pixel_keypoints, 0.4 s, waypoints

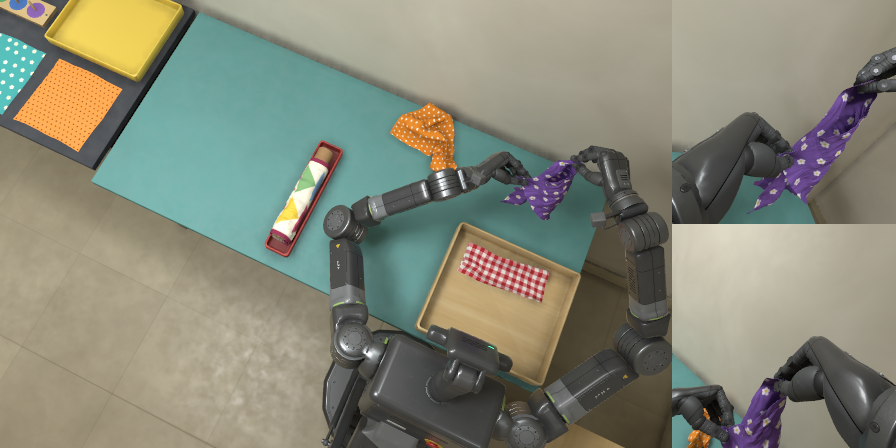R 546 -145 1234, -36 -32 87, 11 -95 -31, 0, tips 14 38 126, 21 49 125, 4 48 126, -12 47 122, -27 49 109. L 478 -116 1385, 88 39 28, -37 92 -12, 0, tips 15 -39 125, 21 -51 126, 4 -47 126, -12 -47 122, -27 -49 110. Base. Camera 1626, 1 -28 -96

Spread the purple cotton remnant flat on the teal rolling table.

R780422506736415508739402510t502518494i499491496m500495497r500500500l500500500 L646385454677423472681412472t501484495i499509497m500504498r500499500l500500500 B500500500
